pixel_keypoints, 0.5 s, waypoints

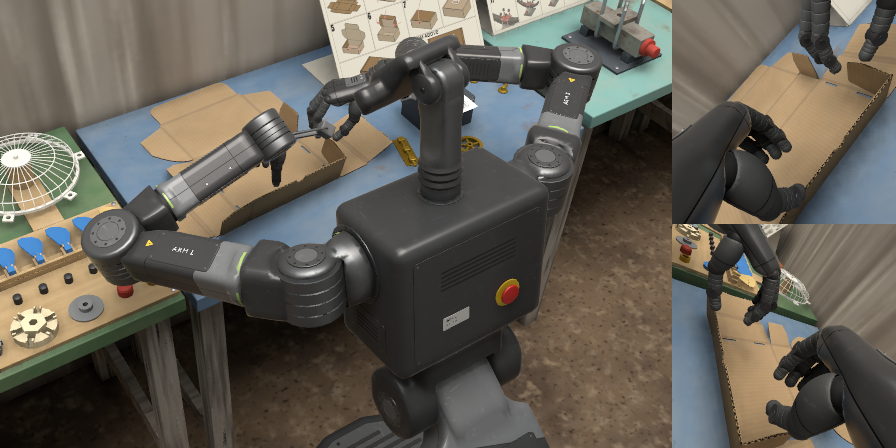R -15 -181 1744, -35 75 56, -93 -22 -29, 22, tips 15 29 124, 21 66 126, 4 66 125, -12 67 122, -28 69 109. L -119 -103 1676, 0 64 77, 22 75 -62, 36, tips 15 -21 124, 19 -72 126, 4 -71 125, -13 -72 121, -28 -74 109. Base. Camera 1211, 3 -72 -69

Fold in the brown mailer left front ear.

R506306488502387490479374498t500499500i500500500m500500500r500500500l500500500 L417360484425441489430402489t500500500i501500500m500499500r500500500l500500500 B500500500
